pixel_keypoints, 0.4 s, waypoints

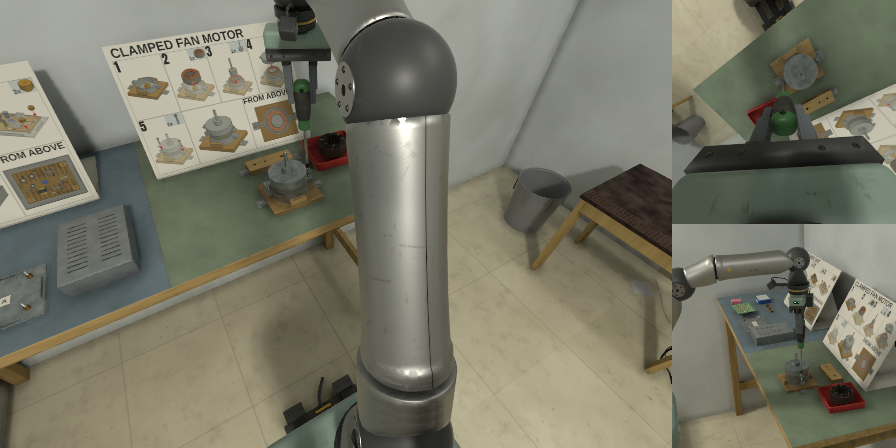R -65 -249 643, -1 67 74, -100 3 -3, 31. Base. Camera 539, 0 -68 -74

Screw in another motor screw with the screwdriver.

R461208503473316484459304521 B500500500
